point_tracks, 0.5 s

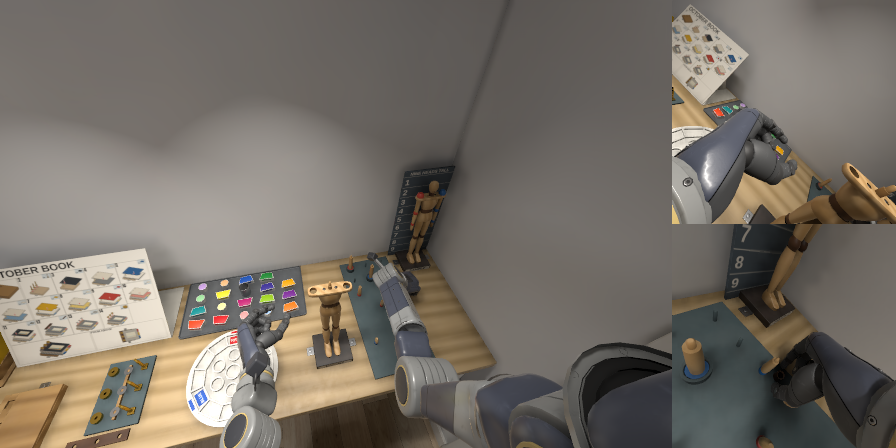R 225 240 928, -4 67 74, 85 -37 39, 15, tips 15 26 125, 15 68 126, 6 43 74, -10 40 66, -22 39 59. L -134 204 595, 44 -32 84, 88 32 -34, 17, tips 15 -24 124, 15 -69 126, 6 -43 75, -10 -40 66, -22 -39 60. Base. Camera 1634, 0 -73 -69
0: (406.2, 272.2, 0.840)
1: (394.3, 292.5, 0.922)
2: (401.6, 288.0, 0.935)
3: (0.015, 0.026, 0.125)
4: (0.015, 0.068, 0.126)
5: (0.006, 0.043, 0.074)
6: (-0.010, 0.040, 0.066)
7: (-0.022, 0.039, 0.059)
10: (237.0, 350.8, 0.495)
11: (283.2, 315.8, 0.589)
12: (270.2, 308.8, 0.601)
13: (0.015, -0.024, 0.124)
14: (0.015, -0.069, 0.126)
15: (0.006, -0.043, 0.075)
16: (-0.010, -0.040, 0.066)
17: (-0.022, -0.039, 0.060)
base: (0.000, 0.000, 0.000)

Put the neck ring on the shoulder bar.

0: (406.2, 272.2, 0.840)
1: (395.8, 291.5, 0.924)
2: (400.1, 288.9, 0.932)
3: (0.014, 0.036, 0.125)
4: (0.016, 0.054, 0.126)
7: (-0.021, 0.039, 0.060)
10: (237.1, 350.7, 0.495)
11: (283.2, 315.8, 0.589)
12: (270.2, 308.7, 0.602)
17: (-0.021, -0.039, 0.060)
